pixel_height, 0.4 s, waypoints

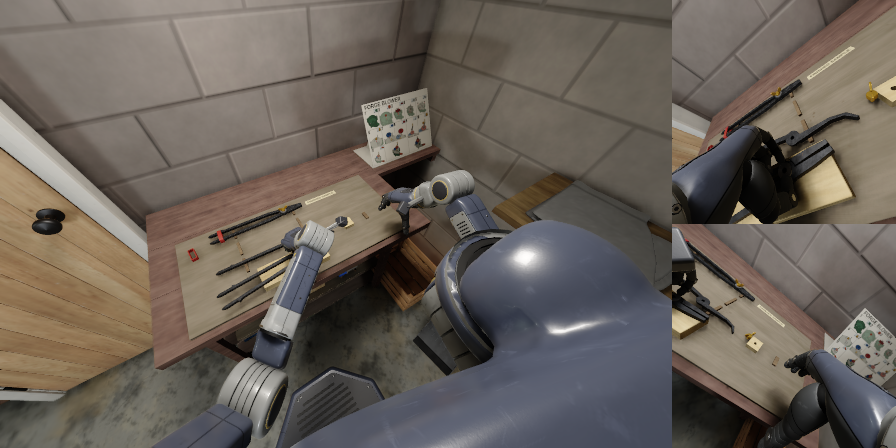R 180 533 461, 0 100 0, -51 0 86, 96, tips 15 -12 123, 21 106 124, 4 106 125, -13 107 122, -28 104 102. L -105 618 393, 0 100 0, 62 0 -79, 9, tips 18 -30 107, 18 -63 108, 6 -45 63, -10 -43 56, -22 -42 51. Base. Camera 669, 0 77 64, 100 0 0

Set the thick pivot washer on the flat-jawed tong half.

R392218136 L303252046500500500491t499497499i501506498m500500500r500500500l500500500 B500500500
